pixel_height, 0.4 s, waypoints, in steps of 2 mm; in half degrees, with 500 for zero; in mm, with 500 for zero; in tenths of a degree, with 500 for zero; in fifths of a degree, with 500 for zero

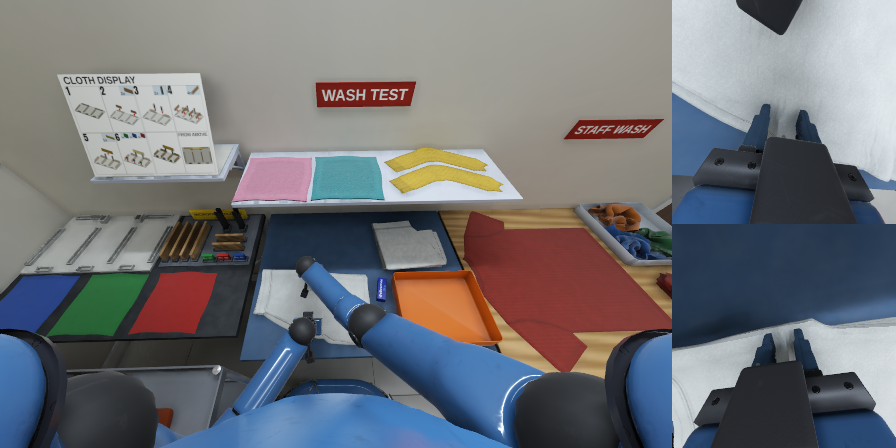R -99 887 465, 0 93 38, 100 0 -1, 29. L -95 888 259, 1 93 38, 100 0 -1, 39. Base. Head 0 50. Camera 1688, 0 76 64, 100 0 0

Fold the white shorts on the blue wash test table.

R313273399500500500496 L310322399500500500484 B500500500
